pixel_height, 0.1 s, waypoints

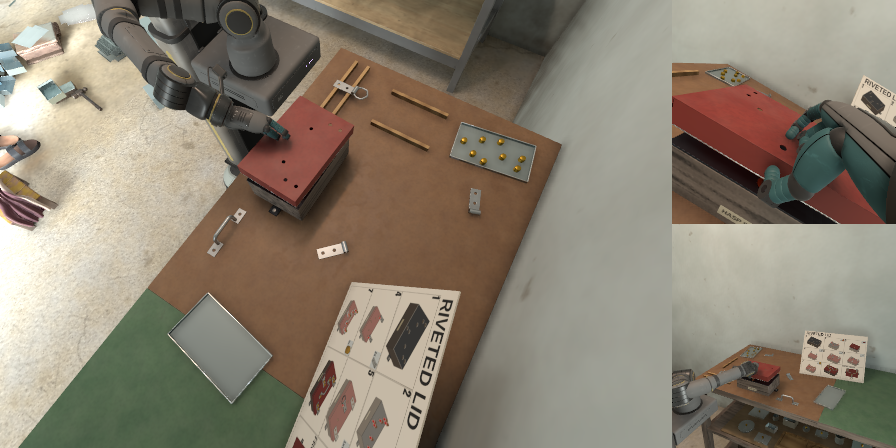R -136 586 431, 45 88 14, 80 -33 -50, 25, tips 14 14 92, 13 65 93, 5 38 53. Base. Camera 702, -1 94 35, 100 1 0

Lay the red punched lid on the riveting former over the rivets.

R277137110500500500485t500518494i504481491m500500500 B500501500
